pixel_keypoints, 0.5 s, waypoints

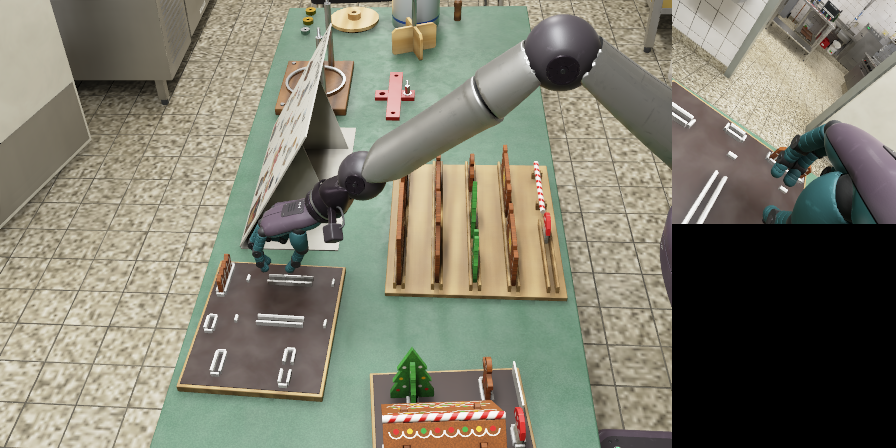R -99 68 1394, -12 74 66, -98 -18 1, 26, tips 15 26 124, 24 67 125, 6 67 125, -10 40 66, -21 39 59. Base. Camera 1058, -6 -76 -64

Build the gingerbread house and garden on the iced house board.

R530500466533583469503575469t500499500i500500500m500501500r500500500l500500500 B500500500
